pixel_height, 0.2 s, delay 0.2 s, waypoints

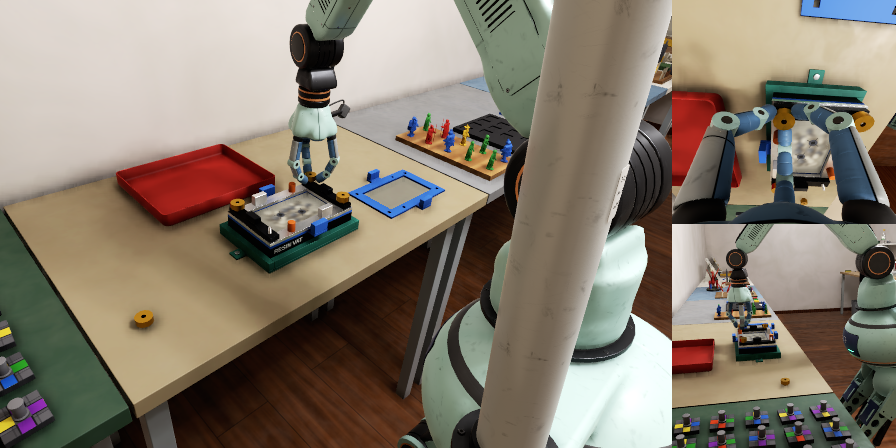R -20 430 829, 0 100 0, 31 0 -95, 21, tips 0 -18 146, 17 9 147, -16 10 146. Base. Camera 509, 4 55 83, 100 -8 0

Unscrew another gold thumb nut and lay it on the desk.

R309172080500591500508t500496500i503502500m497502500 B499500500
